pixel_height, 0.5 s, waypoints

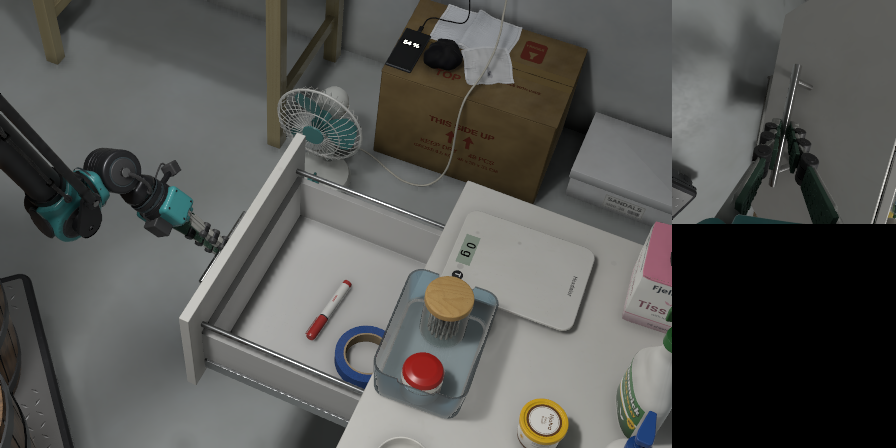R -136 1579 1110, 66 75 -5, 70 -64 -32, 11. Camera 1659, 4 80 59, 100 -4 0

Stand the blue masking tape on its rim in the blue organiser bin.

R219245080500500500521
